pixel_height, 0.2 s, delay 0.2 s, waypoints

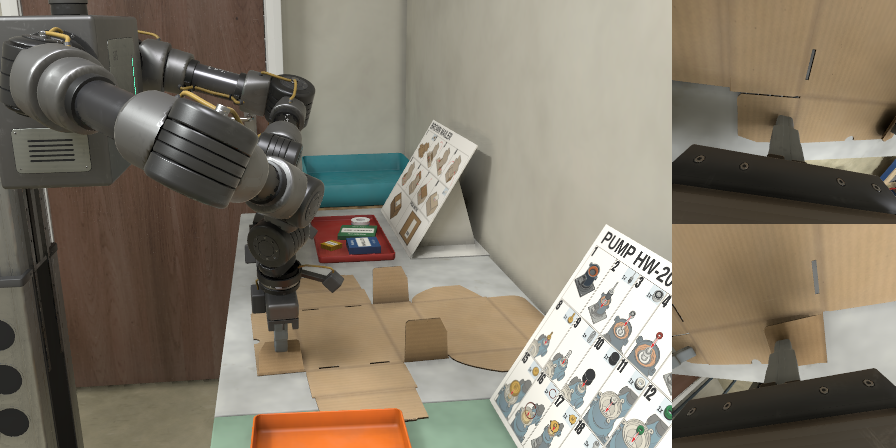R -98 506 1020, -4 97 25, 16 26 -95, 0. L -135 519 1227, 3 97 -26, 10 -26 -96, 0. Base. Camera 536, 0 28 96, 100 2 0

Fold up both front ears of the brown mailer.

R279347018500500500500 L270301015500500500501 B500500500
